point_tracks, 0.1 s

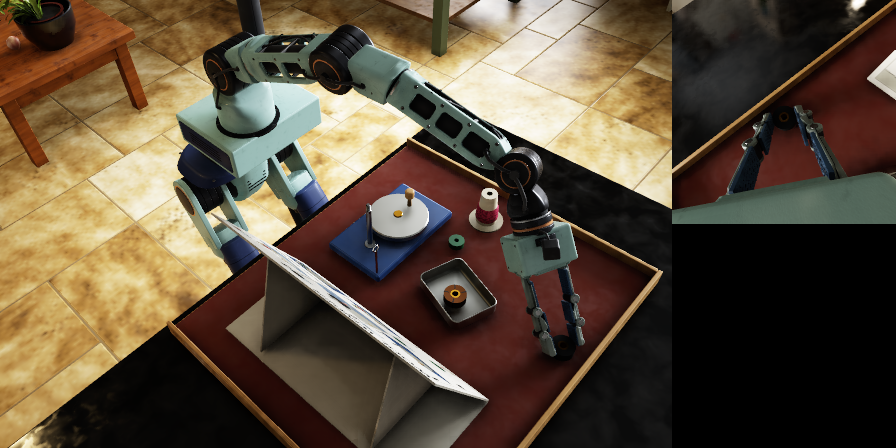R 364 182 1012, 28 95 13, -94 30 -17, 38. Base. Camera 1853, -8 -68 -73
0: (542.1, 265.9, 0.996)
1: (575.4, 329.5, 1.017)
2: (544.0, 341.5, 1.007)
base: (0.000, 0.000, 0.000)

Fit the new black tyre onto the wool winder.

0: (540.4, 251.6, 0.982)
1: (562.6, 321.0, 0.999)
2: (551.0, 324.9, 0.996)
